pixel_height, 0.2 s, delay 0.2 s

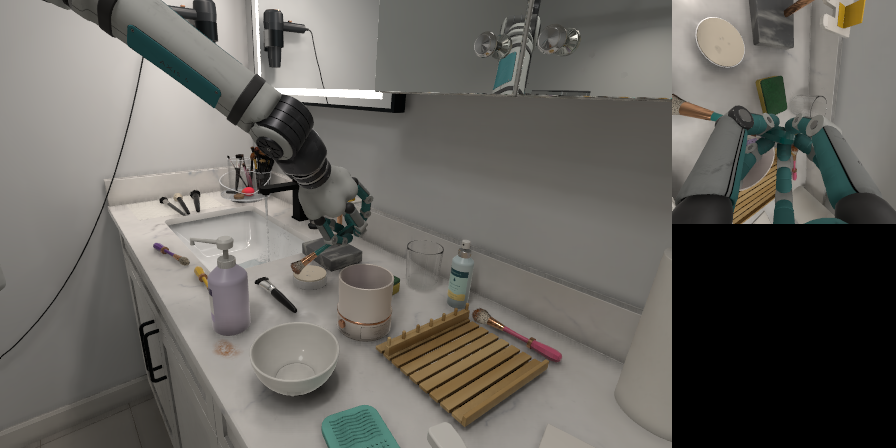R 33 242 653, 42 76 50, 90 -27 -35, 23, tips 0 -23 146, 14 -4 146, 11 16 144, -9 13 146, -20 -4 145. Base. Camera 415, 1 34 94, 100 -2 0

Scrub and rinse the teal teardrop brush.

R365247179471445472485t499513493i483512488m492489492r517486487l520492490 B500500500
